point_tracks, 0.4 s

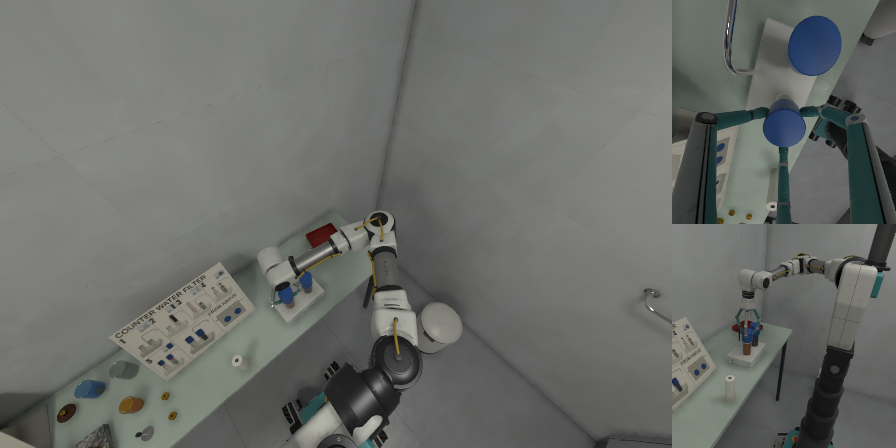R -211 294 1036, 0 60 80, 52 68 -51, 52, tips 0 -32 198, 28 17 199, -29 16 199. Base. Camera 1961, 0 -60 -80
0: (279.7, 281.3, 0.940)
1: (281.2, 286.1, 1.054)
2: (288.4, 300.3, 1.017)
3: (0.000, -0.032, 0.198)
4: (0.028, 0.017, 0.199)
5: (-0.029, 0.016, 0.199)
base: (0.000, 0.000, 0.000)

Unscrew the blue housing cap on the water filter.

0: (280.0, 281.1, 0.939)
1: (278.2, 293.0, 1.035)
2: (291.8, 293.0, 1.035)
3: (0.000, -0.015, 0.194)
4: (0.004, 0.001, 0.191)
5: (-0.001, 0.005, 0.191)
